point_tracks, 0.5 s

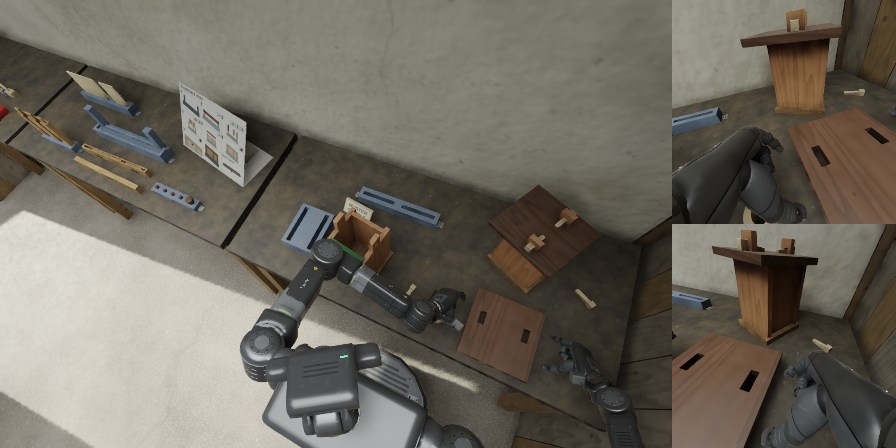R 627 374 1050, -32 19 93, 48 -81 34, 54, tips 15 -1 124, 15 93 127, 6 43 75, -10 41 66, -21 39 60. L 385 275 1128, 54 56 63, -44 83 -35, 54, tips 15 0 124, 15 -94 125, 6 -44 74, -10 -40 66, -21 -39 60. Base. Camera 1251, -13 -45 -89
0: (589.8, 357.4, 0.938)
1: (546.0, 363.1, 1.037)
2: (553.0, 339.4, 1.062)
3: (0.015, -0.001, 0.124)
4: (0.015, 0.093, 0.127)
5: (0.006, 0.043, 0.075)
6: (-0.010, 0.041, 0.066)
7: (-0.021, 0.039, 0.060)
10: (444.2, 294.1, 1.052)
11: (453.6, 321.5, 1.115)
12: (461.2, 299.9, 1.141)
13: (0.015, 0.000, 0.124)
14: (0.015, -0.094, 0.125)
15: (0.006, -0.044, 0.074)
16: (-0.010, -0.040, 0.066)
17: (-0.021, -0.039, 0.060)
base: (0.000, 0.000, 0.000)

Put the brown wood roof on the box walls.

0: (589.5, 357.2, 0.938)
1: (545.7, 363.2, 1.037)
2: (552.9, 339.0, 1.062)
3: (0.016, -0.001, 0.124)
4: (0.015, 0.096, 0.125)
5: (0.006, 0.043, 0.074)
6: (-0.010, 0.040, 0.066)
10: (449.0, 296.3, 1.055)
11: (459.1, 323.6, 1.116)
12: (466.3, 301.9, 1.142)
13: (0.015, 0.001, 0.124)
16: (-0.010, -0.041, 0.066)
17: (-0.021, -0.040, 0.060)
